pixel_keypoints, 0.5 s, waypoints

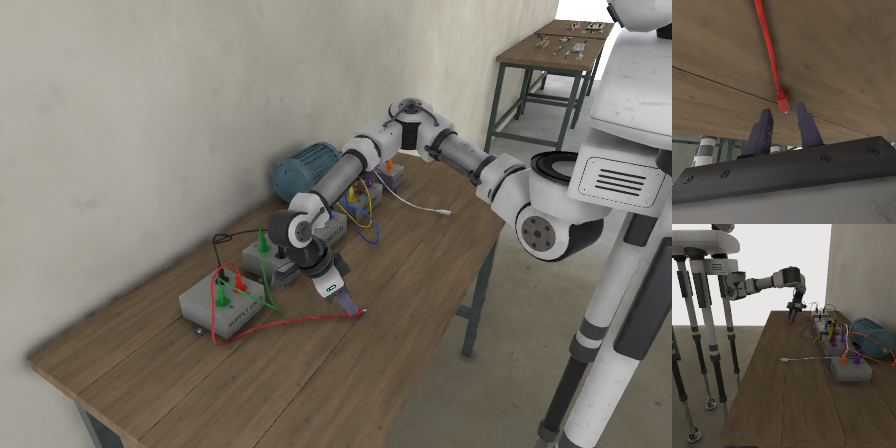R 25 161 909, 47 68 57, -29 -49 82, 30. Base. Camera 646, 0 -86 -52

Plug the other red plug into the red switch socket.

R486574515517636518510617509
